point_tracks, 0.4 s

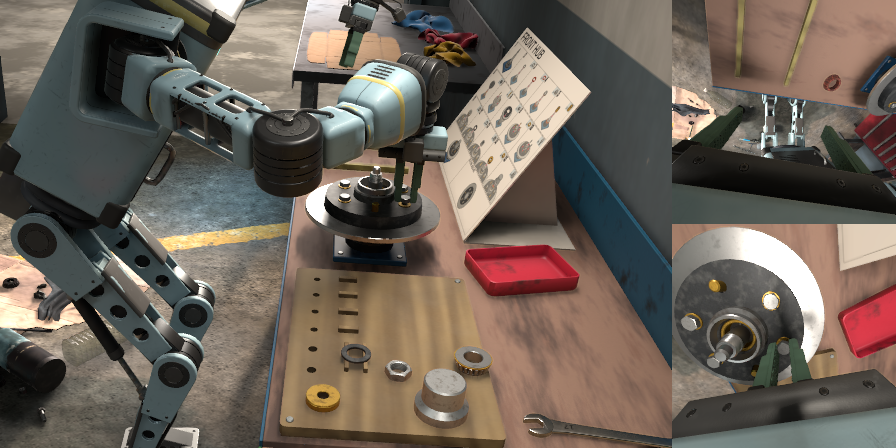R 121 -52 1350, -7 89 45, 100 8 0, 16. L 25 -360 1721, -30 94 16, 8 19 -98, 110. Base. Camera 654, 7 -89 -45
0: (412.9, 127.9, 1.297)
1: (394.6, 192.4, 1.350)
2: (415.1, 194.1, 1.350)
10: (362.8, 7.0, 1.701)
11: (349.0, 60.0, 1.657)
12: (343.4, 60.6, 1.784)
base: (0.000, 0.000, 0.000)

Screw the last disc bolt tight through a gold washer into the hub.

0: (413.8, 127.8, 1.297)
1: (400.1, 191.9, 1.354)
2: (411.1, 194.4, 1.348)
10: (362.8, 7.0, 1.702)
11: (349.1, 60.0, 1.657)
12: (343.4, 60.7, 1.784)
